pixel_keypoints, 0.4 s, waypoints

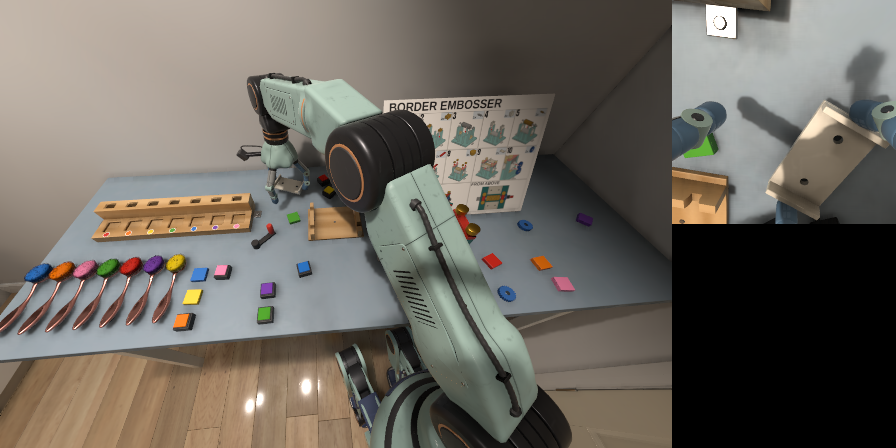R -153 -106 664, -4 69 72, 32 -68 66, 98, tips 0 -54 147, 50 30 146, -50 31 146. Base. Camera 507, 0 -60 -80

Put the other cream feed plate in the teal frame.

R442390500440460509456431491t500500500i488494500m512493500
